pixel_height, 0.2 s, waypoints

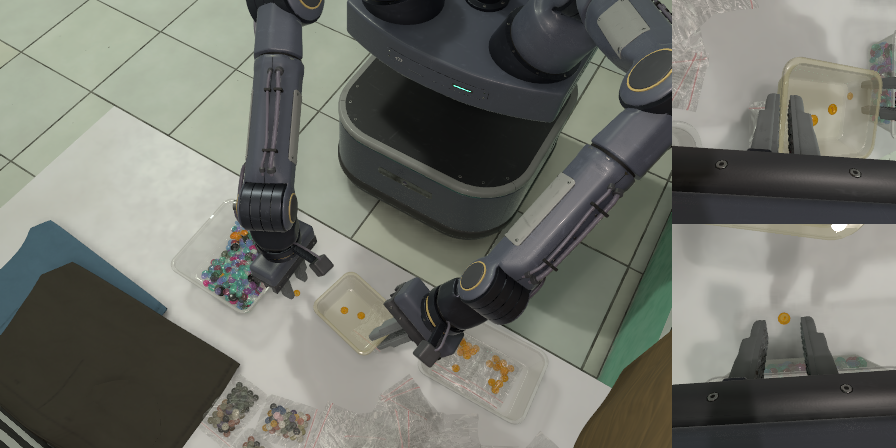R -81 925 433, 10 99 -6, -55 0 -84, 28. L 60 878 318, -60 80 1, -63 -47 62, 7. Camera 968, -1 86 51, 100 1 0

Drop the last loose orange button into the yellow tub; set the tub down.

R293282041500500500500 L380337090500500500498
